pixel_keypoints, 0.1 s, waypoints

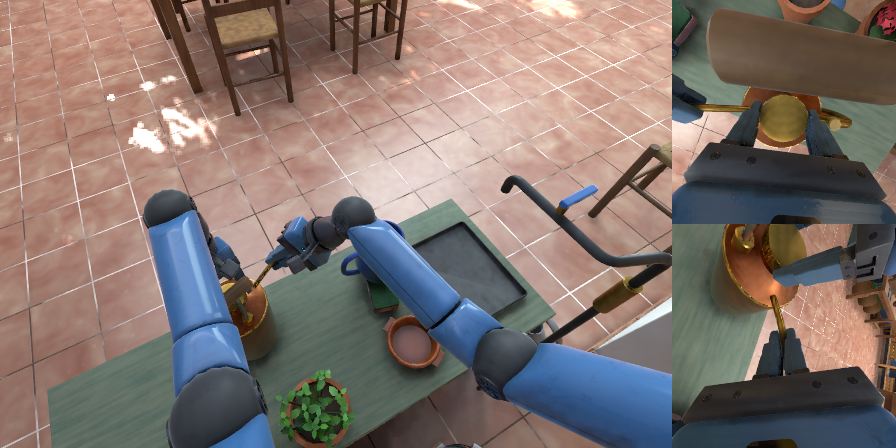R -126 75 777, -70 38 61, -66 -66 -35, 10. L -208 144 729, 23 72 65, -72 58 -39, 61. Camera 902, -2 -57 -82

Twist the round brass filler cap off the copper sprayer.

R477523501442557499435546502 L361555493383631499404586503
